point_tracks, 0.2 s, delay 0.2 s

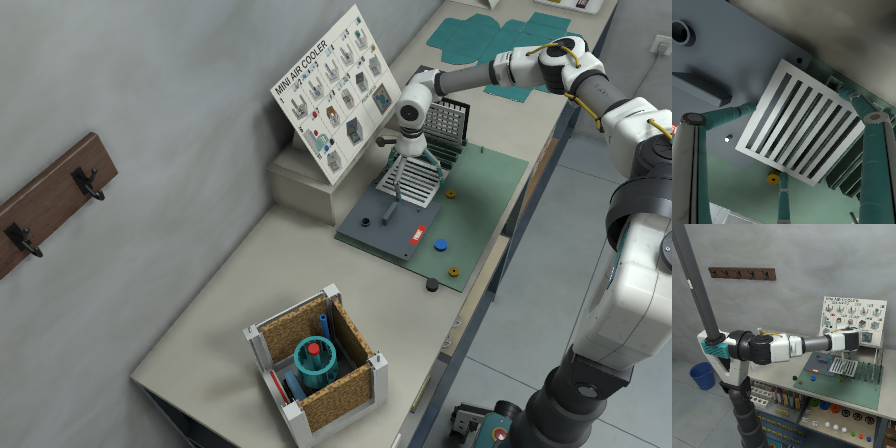R 208 -111 1591, 5 64 77, 53 -67 52, 153, tips 0 -54 200, 85 48 199, -84 48 199. Base. Camera 1217, -7 -63 -78
0: (409.0, 154.1, 1.499)
1: (392.9, 204.1, 1.545)
2: (420.3, 166.2, 1.636)
3: (0.000, -0.054, 0.200)
4: (0.085, 0.048, 0.199)
5: (-0.084, 0.048, 0.199)
base: (0.000, 0.000, 0.000)

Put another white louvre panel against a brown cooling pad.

0: (410.8, 146.4, 1.475)
1: (395.5, 195.9, 1.525)
2: (421.3, 160.9, 1.608)
3: (0.000, -0.052, 0.200)
4: (0.079, 0.046, 0.200)
5: (-0.079, 0.046, 0.201)
